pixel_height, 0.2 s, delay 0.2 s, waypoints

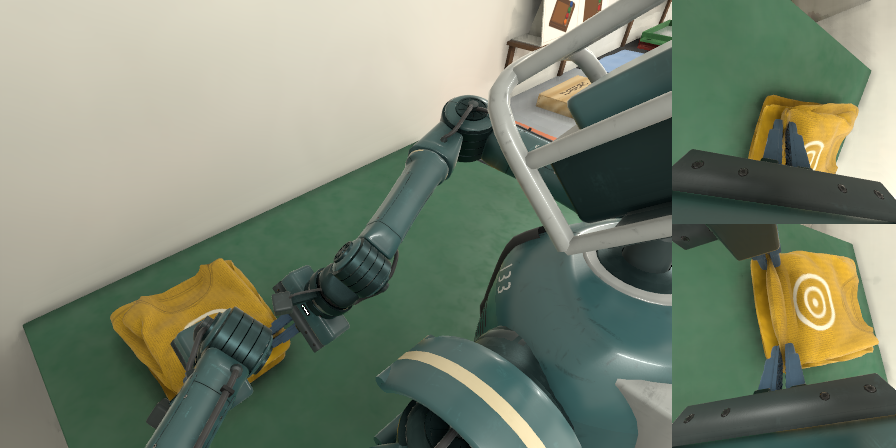R -102 572 450, -63 77 8, -56 -52 64, 6. L -208 571 368, -46 83 31, -55 -54 64, 6. Base. Camera 638, -1 62 79, 100 1 0

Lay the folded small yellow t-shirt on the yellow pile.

R276338060499501500499 L195386062499501499498 B500500500
